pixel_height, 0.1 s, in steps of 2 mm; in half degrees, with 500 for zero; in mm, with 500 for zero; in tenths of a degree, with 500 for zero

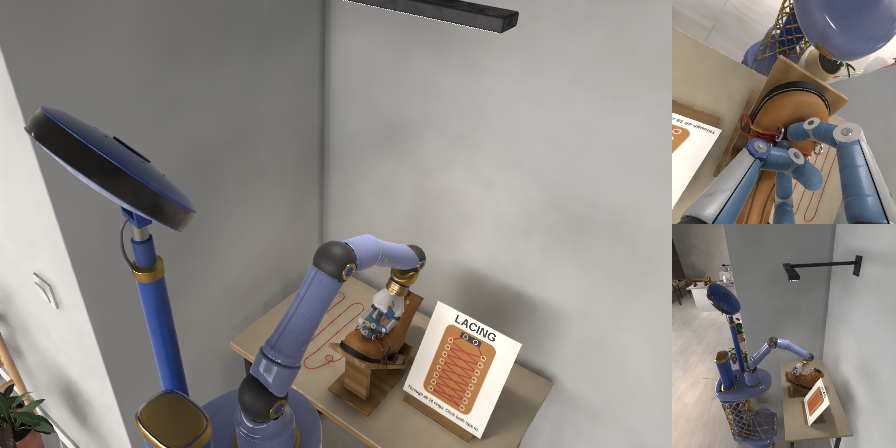R 125 1131 1070, -39 87 -30, -74 -10 66, 20, tips 0 27 99, 11 6 135, -12 7 135. Base. Camera 2174, 1 57 82, 100 -2 0

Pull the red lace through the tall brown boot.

R371336521500500500502t500499501i501501501m498502501
